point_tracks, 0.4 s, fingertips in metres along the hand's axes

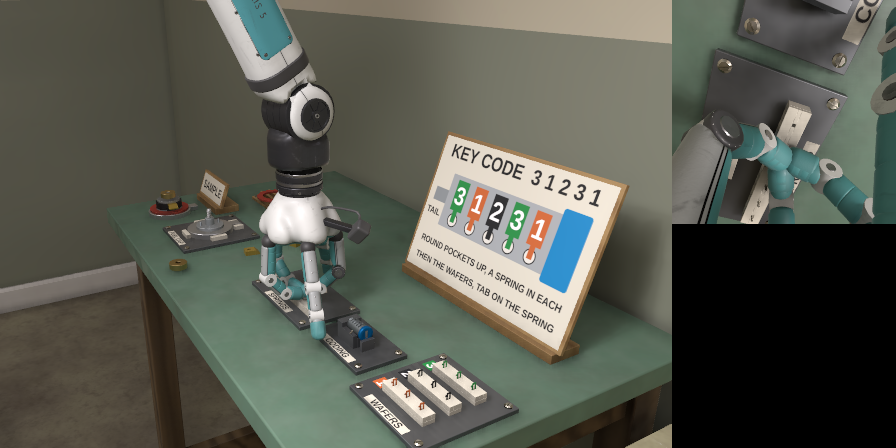R -46 97 881, 0 93 36, -100 -2 6, 0, tips 0 -5 132, 98 -32 141, 5 5 134, -6 4 133, -89 -29 145. Base. Camera 426, 0 -93 -36
0: (299.2, 211.0, 0.839)
1: (308.4, 294.7, 0.881)
2: (293.7, 294.3, 0.882)
3 thumb: (0.000, -0.005, 0.132)
4 index: (0.098, -0.032, 0.141)
5 middle: (0.005, 0.005, 0.134)
6 ring: (-0.006, 0.004, 0.133)
7 little: (-0.089, -0.029, 0.145)
base: (0.000, 0.000, 0.000)

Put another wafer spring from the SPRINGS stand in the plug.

0: (299.7, 207.4, 0.837)
1: (309.3, 291.4, 0.879)
2: (293.8, 291.0, 0.881)
3 thumb: (0.000, 0.009, 0.120)
4 index: (0.100, -0.032, 0.141)
5 middle: (-0.005, -0.007, 0.121)
6 ring: (0.005, -0.007, 0.120)
